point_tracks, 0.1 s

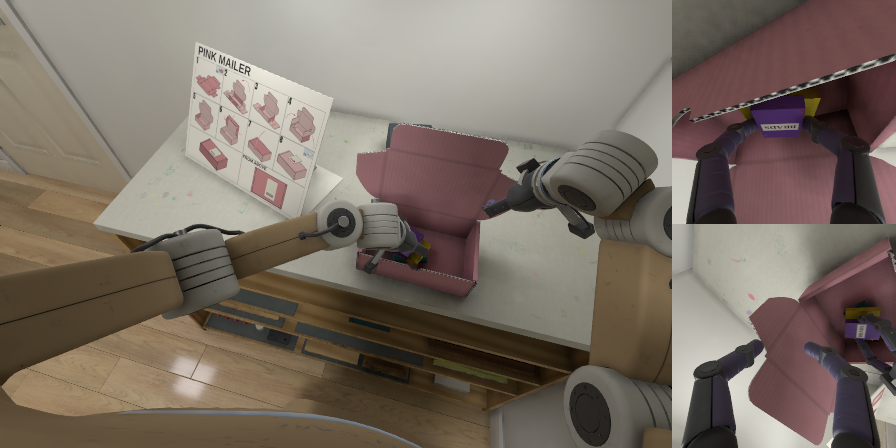R 299 -54 575, 12 -1 99, -80 59 10, 47, tips 0 -32 146, 0 31 146. L 151 34 730, 37 12 92, -78 -50 38, 48, tips 0 28 146, 0 -37 146. Base. Head 16 53. Camera 652, 0 -60 -80
0: (542.6, 184.7, 0.456)
1: (524.3, 180.3, 0.572)
2: (491.3, 203.5, 0.578)
3: (0.000, -0.032, 0.146)
4: (0.000, 0.031, 0.146)
10: (392.0, 233.1, 0.620)
11: (390.6, 230.3, 0.743)
12: (417.1, 246.5, 0.717)
13: (0.000, 0.028, 0.146)
14: (0.000, -0.037, 0.146)
base: (0.000, 0.000, 0.000)
head: (0.278, 0.927)

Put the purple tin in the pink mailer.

0: (542.5, 184.7, 0.456)
1: (524.3, 180.2, 0.571)
2: (491.3, 203.4, 0.578)
4: (0.000, 0.032, 0.146)
10: (393.0, 224.8, 0.597)
11: (388.5, 221.6, 0.724)
12: (421.9, 241.7, 0.692)
13: (0.000, 0.040, 0.146)
14: (0.000, -0.044, 0.146)
head: (0.276, 0.926)
